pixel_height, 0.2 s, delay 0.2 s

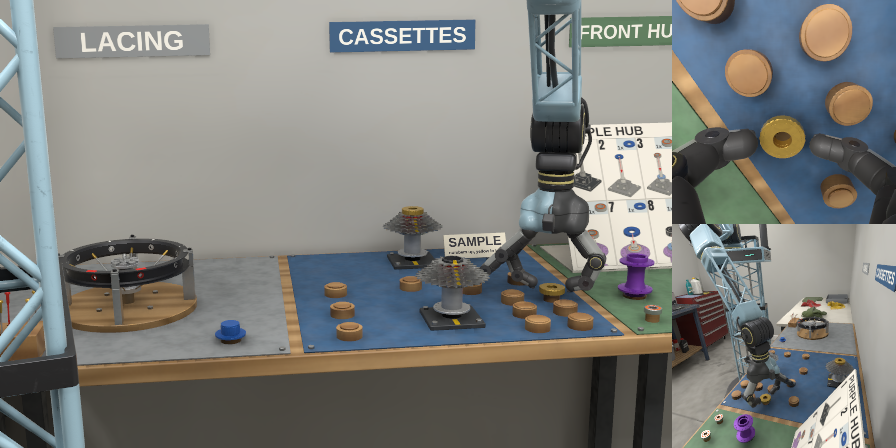R 367 466 1421, 0 100 0, -92 0 39, 47, tips 0 -36 158, 30 125 157, 0 34 160, -30 123 159. Base. Camera 489, 0 24 97, 100 2 0

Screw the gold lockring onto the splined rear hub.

R550286024500500500484t500509500i500499500m500492500r500501499 B500500500
